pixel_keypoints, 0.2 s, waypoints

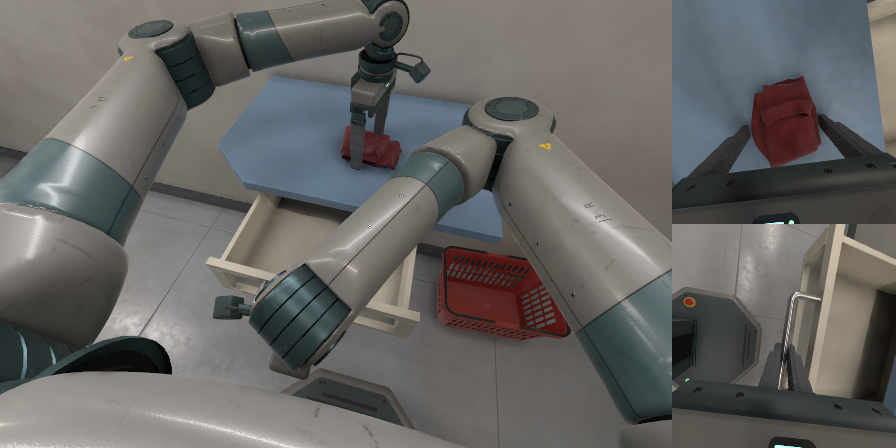R -50 168 502, -7 33 94, 26 -90 34, 12. L 76 -184 675, 0 59 81, -44 73 -53, 128. Base. Camera 1251, 0 -59 -81

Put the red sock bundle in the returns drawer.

R468641501468650505471633497 L536311500521403517539364485 B500500500
